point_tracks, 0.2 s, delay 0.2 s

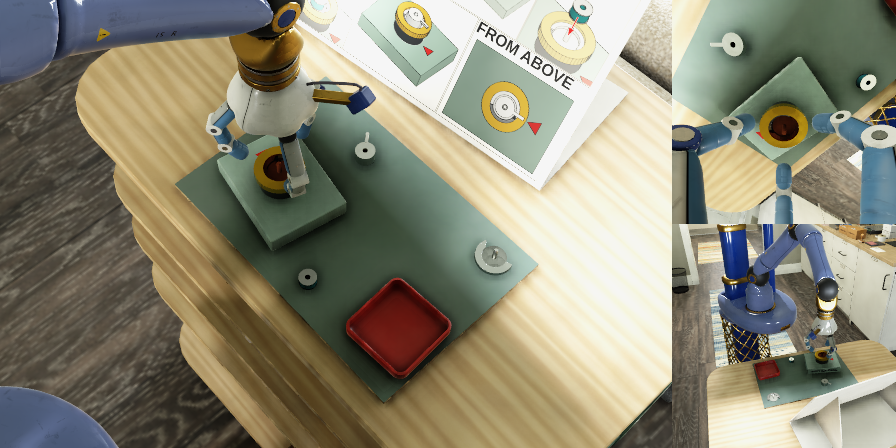R -64 -76 1018, 0 49 87, -60 69 -39, 65, tips 0 -41 143, 35 20 143, -35 20 142. Base. Camera 933, 0 -49 -87
0: (270.6, 86.6, 0.914)
1: (301.0, 128.9, 1.035)
2: (252.4, 180.1, 1.002)
3: (0.000, -0.041, 0.143)
4: (0.035, 0.020, 0.143)
5: (-0.035, 0.020, 0.142)
base: (0.000, 0.000, 0.000)

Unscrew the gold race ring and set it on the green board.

0: (271.4, 96.4, 0.927)
1: (301.3, 136.5, 1.048)
2: (253.4, 187.6, 1.015)
4: (0.035, 0.020, 0.142)
